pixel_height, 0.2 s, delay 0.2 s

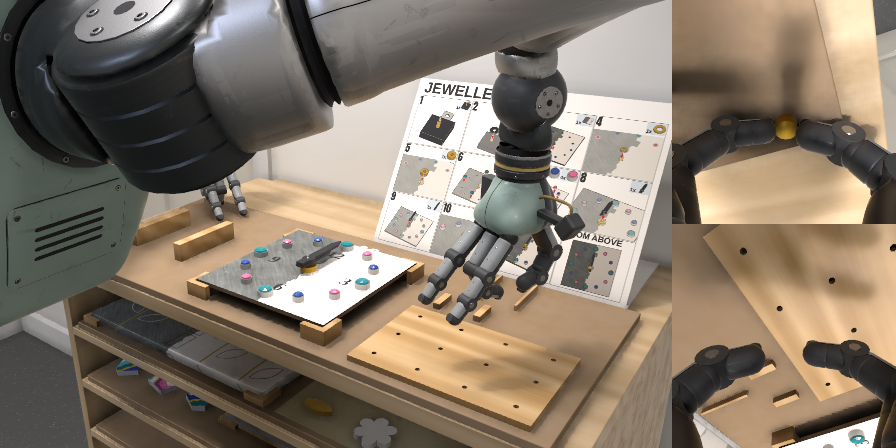R 201 373 722, 0 100 1, -88 0 -47, 23, tips 0 -21 129, 23 98 134, 0 19 131, -23 103 129. L -249 453 1280, 0 100 0, -49 0 87, 12, tips 0 17 129, 23 -101 131, 0 -13 130, -23 -103 129. Base. Camera 465, 0 36 93, 100 1 0

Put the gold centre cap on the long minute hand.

R508292092500500500501t500499500i500504496m500500500r500500500 L212195028500500500488t500491496i500510507m500514494r500510508 B500500500
